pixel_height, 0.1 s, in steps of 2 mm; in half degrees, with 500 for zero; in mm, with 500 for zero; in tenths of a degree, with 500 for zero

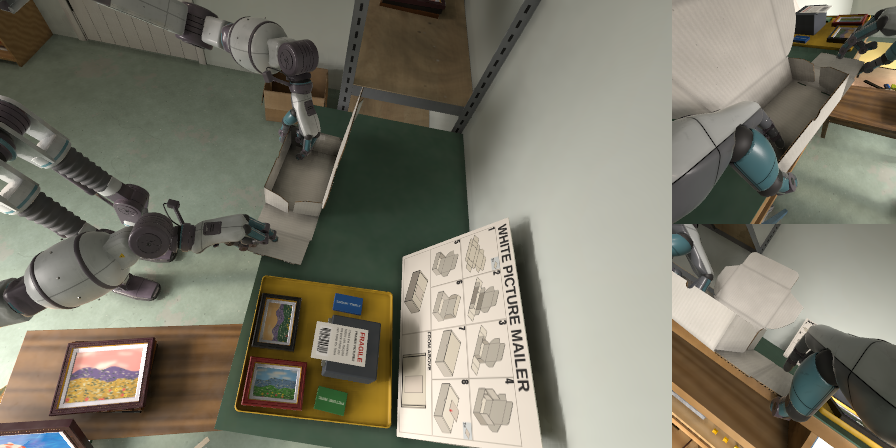R -92 821 411, 63 77 7, 77 -64 7, 32, tips 22 21 153, 22 94 155, 9 54 93. L -35 813 735, -34 94 -5, -70 -22 67, 31, tips 21 -22 154, 22 -92 153, 8 -54 92. Base. Camera 1692, 11 86 50, 99 -12 0

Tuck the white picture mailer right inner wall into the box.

R267235447500500501501t501500500i499500500m500500500 L290151427504500505518t500500500i495464497m500500500 B500500500
